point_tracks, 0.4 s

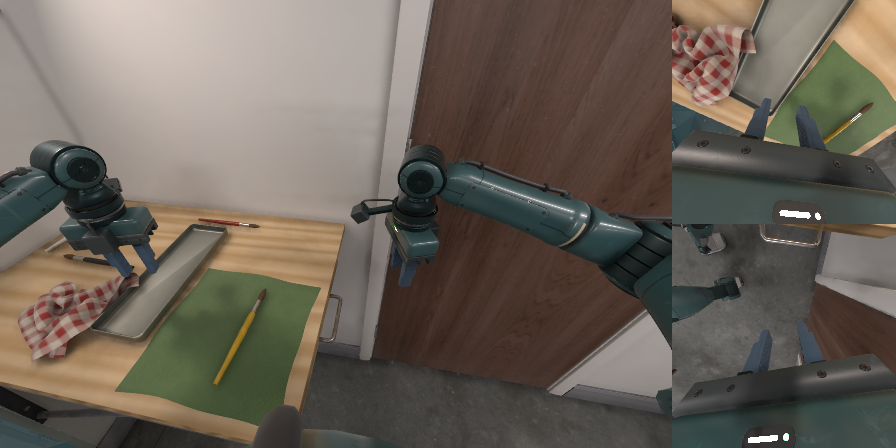R 124 90 501, 1 79 62, -16 -61 78, 36. L -372 82 496, 0 79 62, 98 -11 14, 36. Base. Head -10 38. Camera 1315, 0 -79 -62
0: (410.5, 219.9, 0.427)
1: (405.1, 281.4, 0.479)
2: (394.8, 259.4, 0.523)
10: (103.4, 215.2, 0.422)
11: (154.0, 264.5, 0.500)
12: (121.6, 268.4, 0.492)
base: (0.000, 0.000, 0.000)
head: (-0.175, 0.663)

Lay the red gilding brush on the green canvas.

0: (410.6, 220.0, 0.426)
1: (405.2, 281.5, 0.479)
2: (394.9, 259.4, 0.522)
10: (103.2, 215.2, 0.421)
11: (153.9, 264.6, 0.499)
12: (121.4, 268.4, 0.491)
base: (0.007, 0.015, -0.046)
